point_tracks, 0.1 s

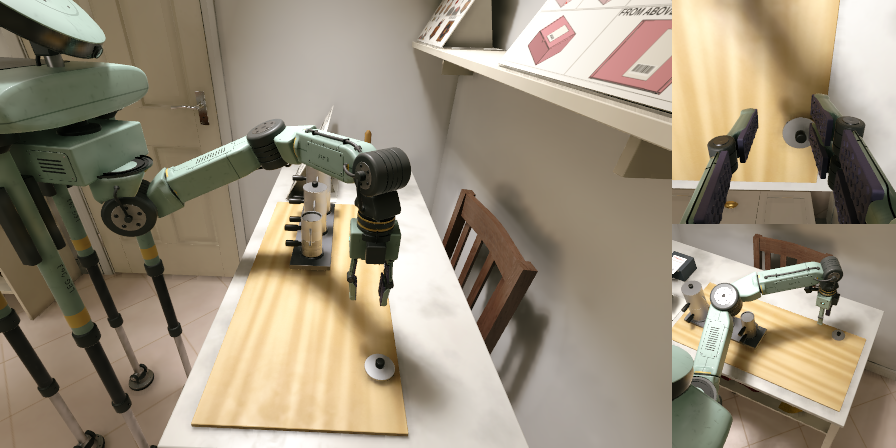R 62 129 650, -3 86 51, 100 4 0, 45. Base. Camera 584, 3 -86 -52
0: (372.8, 238.0, 0.588)
1: (350.5, 289.3, 0.649)
2: (383.9, 290.4, 0.650)
base: (0.000, 0.000, 0.000)

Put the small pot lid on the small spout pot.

0: (382.7, 264.6, 0.560)
1: (358.9, 315.7, 0.621)
2: (393.9, 316.7, 0.621)
